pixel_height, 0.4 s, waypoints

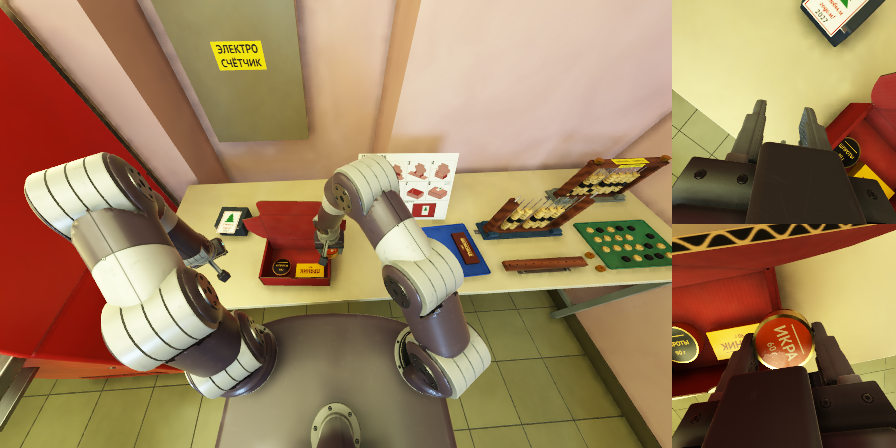R -18 726 401, 2 99 13, 100 -2 1, 59. L -396 659 344, -26 88 39, 83 0 56, 38. Base. Head 0 54. Camera 853, 0 81 58, 100 0 0

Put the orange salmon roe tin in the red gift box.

R312249087505501504496 L214254195500500500500 B500500500
